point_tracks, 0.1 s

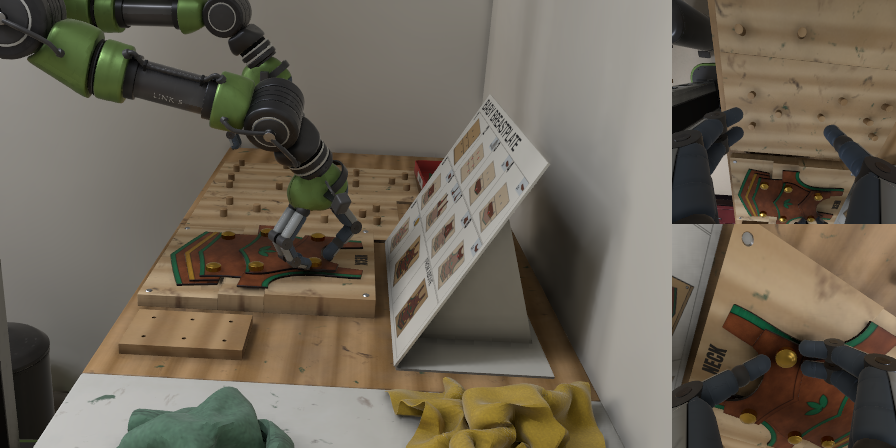R -30 57 1154, -4 94 33, -85 14 -51, 28, tips 0 -22 128, 12 23 131, -12 24 131. L -130 -151 1456, -5 94 33, 100 6 -1, 89, tips 0 53 145, 12 -52 147, -12 -53 147. Base. Camera 453, 4 -94 -33
0: (317.4, 182.9, 1.115)
1: (328.7, 259.5, 1.166)
2: (300.3, 264.9, 1.142)
3: (0.000, -0.022, 0.128)
4: (0.012, 0.023, 0.131)
5: (-0.012, 0.024, 0.131)
10: (265.6, 74.8, 1.416)
11: (293.6, 142.2, 1.455)
12: (234.5, 138.8, 1.456)
13: (0.000, 0.053, 0.145)
14: (0.012, -0.052, 0.147)
15: (-0.012, -0.053, 0.147)
base: (0.000, 0.000, 0.000)

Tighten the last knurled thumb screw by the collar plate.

0: (317.4, 183.1, 1.114)
1: (330.4, 259.3, 1.167)
2: (298.4, 265.4, 1.140)
3: (0.000, -0.025, 0.129)
4: (0.012, 0.026, 0.131)
5: (-0.012, 0.025, 0.131)
10: (265.5, 74.8, 1.416)
11: (293.6, 142.2, 1.455)
12: (234.4, 138.8, 1.456)
14: (0.012, -0.053, 0.147)
15: (-0.012, -0.052, 0.147)
